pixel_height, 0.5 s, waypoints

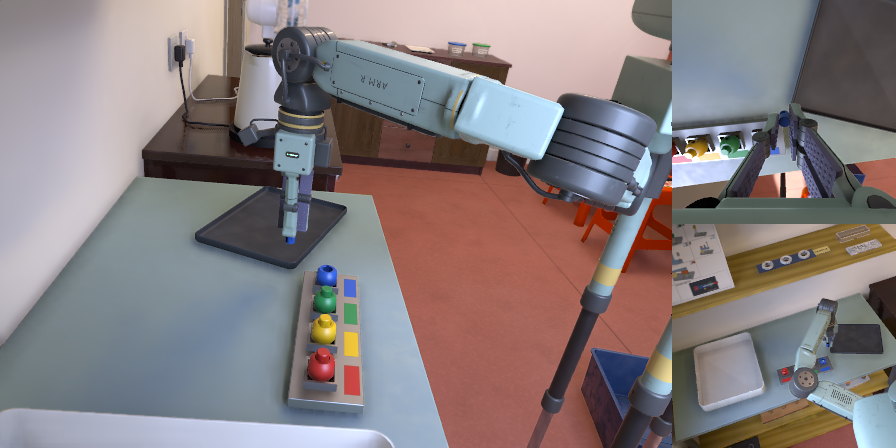R -29 347 702, -1 100 0, 13 0 99, 12. Camera 440, 5 44 90, 99 -11 0

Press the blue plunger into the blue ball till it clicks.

R327242088500549499488
